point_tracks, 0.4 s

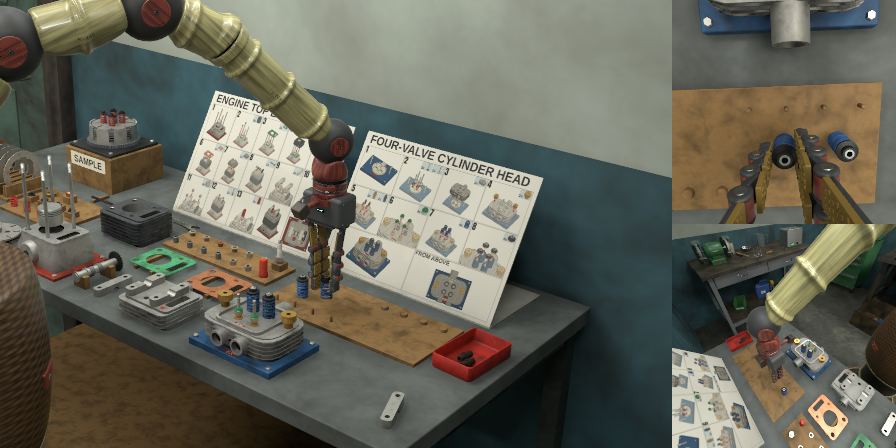R -16 105 1980, -3 92 39, -78 -26 57, 21. Base. Camera 929, 3 -92 -38
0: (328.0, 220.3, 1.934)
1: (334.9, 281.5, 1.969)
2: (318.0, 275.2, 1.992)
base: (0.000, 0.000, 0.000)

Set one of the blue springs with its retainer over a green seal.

0: (304.6, 203.0, 1.859)
1: (307.6, 265.4, 1.900)
2: (299.3, 262.2, 1.911)
